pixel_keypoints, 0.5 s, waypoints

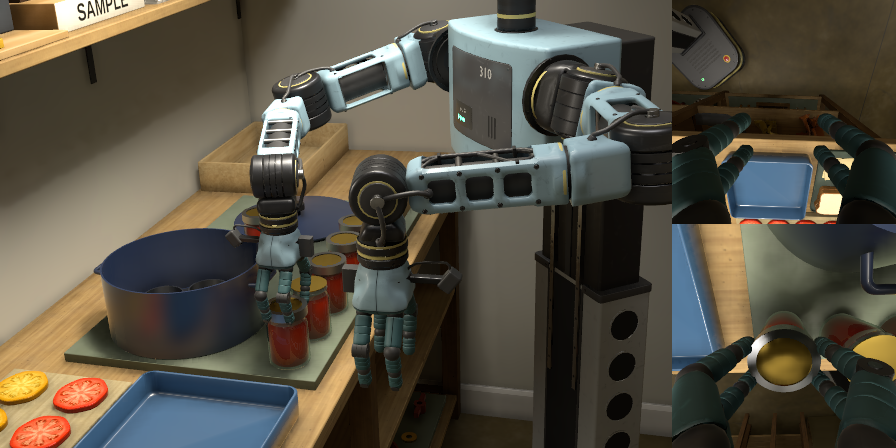R -80 131 1470, 6 93 37, 31 -37 87, 54, tips 20 -34 130, 19 36 131, -19 34 131, -19 -34 131. L 63 166 1114, 6 93 37, -26 37 -89, 64, tips 19 40 131, 19 -40 131, -19 -40 131, -19 40 131. Base. Camera 777, -6 -93 -37

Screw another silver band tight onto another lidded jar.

R442524502431628524467625480t498533488i500449476m500451476r502549476 L545569500543726502556678498t500500500i500500500m500500500r500500500 B500500500
